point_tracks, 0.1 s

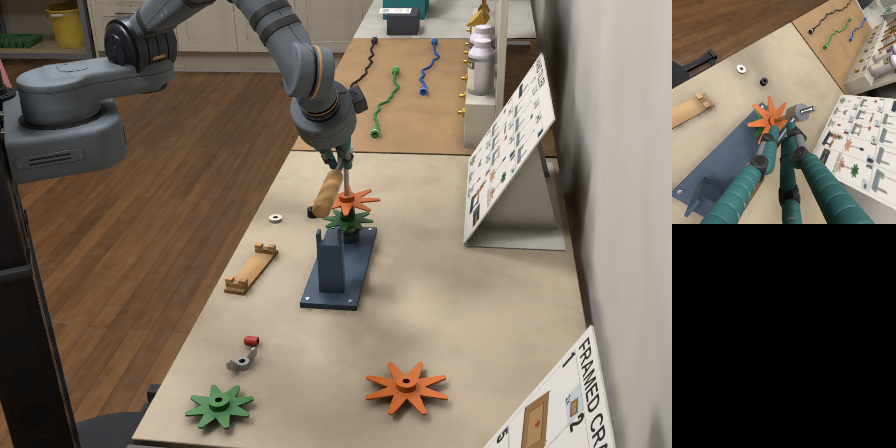R 8 -117 1504, 16 37 92, 9 -93 36, 14. Base. Camera 792, -4 -89 -46
0: (327.9, 127.1, 1.394)
1: (338.5, 167.1, 1.497)
2: (340.2, 149.9, 1.510)
base: (0.000, 0.000, 0.000)

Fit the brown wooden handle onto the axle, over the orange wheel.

0: (328.0, 130.4, 1.396)
1: (338.7, 168.6, 1.501)
2: (340.1, 154.8, 1.511)
